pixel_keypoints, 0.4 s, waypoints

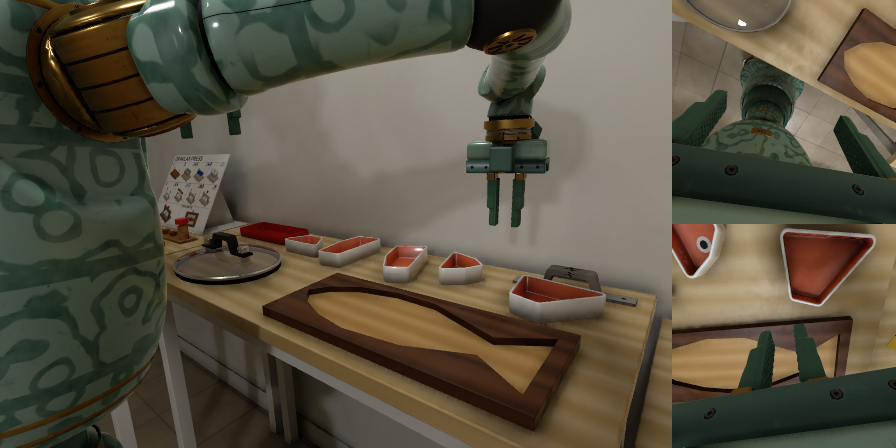R 268 -9 617, 5 97 22, 82 8 -56, 22. L -231 -171 709, 7 97 23, 88 5 -47, 110. Base. Camera 309, -7 -97 -23

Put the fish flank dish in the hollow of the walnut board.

R681462573666562571692568571 L364255500
